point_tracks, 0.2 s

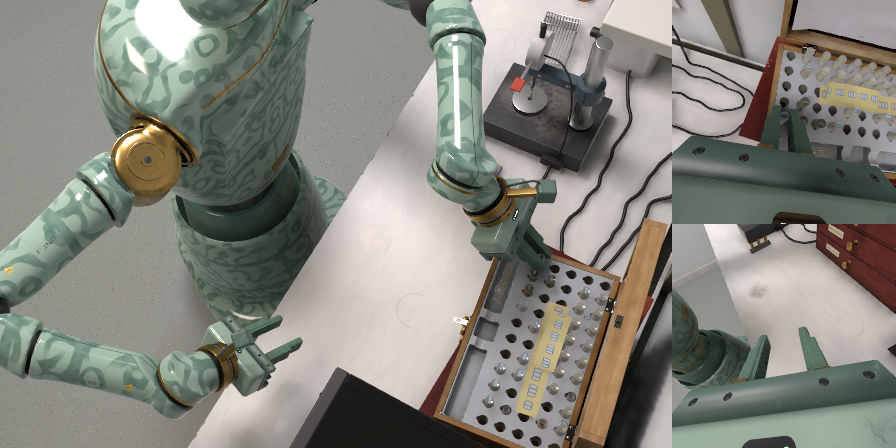R -82 173 1251, 67 -25 70, 65 65 -40, 40. L 297 48 1159, 63 57 52, -44 82 -37, 11. Camera 1301, -10 -45 -89
0: (224.4, 361.0, 1.167)
1: (271.6, 319.8, 1.263)
2: (295.1, 346.5, 1.239)
10: (495.3, 208.4, 1.096)
11: (534.7, 265.2, 1.153)
12: (542.1, 247.3, 1.164)

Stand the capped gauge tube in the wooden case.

10: (494.8, 208.8, 1.097)
11: (535.6, 262.4, 1.156)
12: (540.3, 250.8, 1.163)
